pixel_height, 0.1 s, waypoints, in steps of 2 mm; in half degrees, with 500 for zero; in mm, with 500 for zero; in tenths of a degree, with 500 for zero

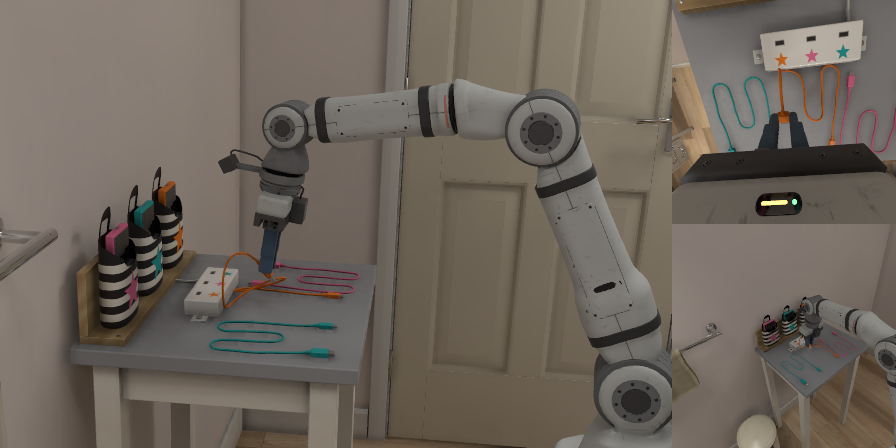R -92 470 1357, -14 99 1, 12 1 99, 15. Base. Camera 1409, 1 28 96, 100 -3 0

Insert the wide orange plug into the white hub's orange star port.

R251257472504499526485 B501500500
